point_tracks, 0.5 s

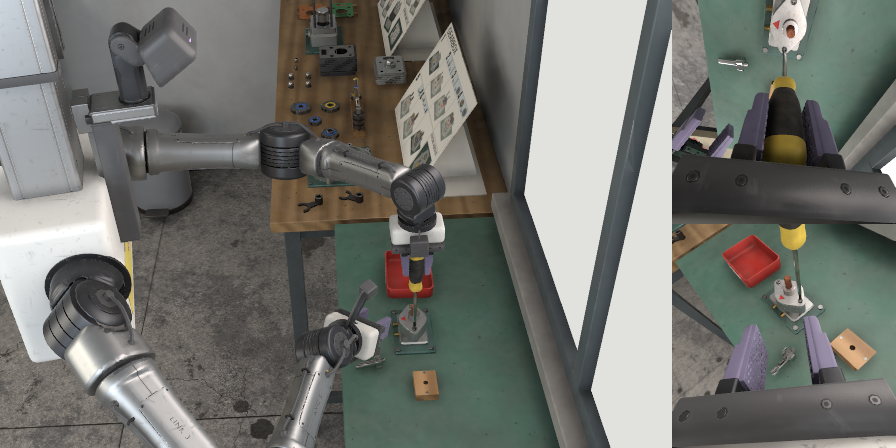R 68 182 1575, 51 -16 85, 84 31 -44, 36. L 150 76 1609, 4 78 62, 100 -6 1, 29. Base. Camera 1280, -4 -78 -62
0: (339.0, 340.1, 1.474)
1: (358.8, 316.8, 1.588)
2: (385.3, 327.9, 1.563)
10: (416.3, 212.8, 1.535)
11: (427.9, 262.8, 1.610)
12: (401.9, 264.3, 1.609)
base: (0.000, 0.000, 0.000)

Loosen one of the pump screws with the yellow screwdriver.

0: (339.2, 340.0, 1.474)
1: (359.0, 316.7, 1.588)
2: (385.4, 327.9, 1.563)
10: (416.2, 211.9, 1.536)
11: (418.0, 265.7, 1.603)
12: (412.3, 259.6, 1.617)
